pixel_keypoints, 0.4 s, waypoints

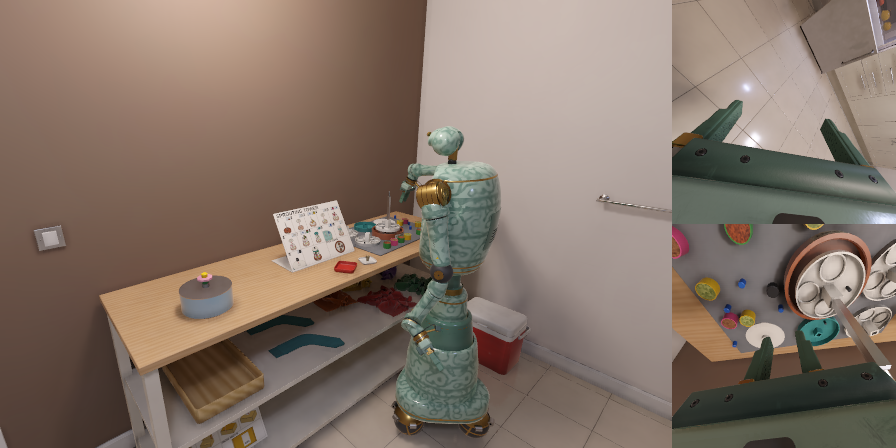R 417 -148 2245, -26 81 52, -67 24 -71, 32. L 438 599 1517, 49 76 -42, -29 -31 -91, 110. Base. Camera 1621, 0 -95 -30

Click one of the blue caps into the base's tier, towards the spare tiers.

R579468544575492539571494539 L586673500 B500500500
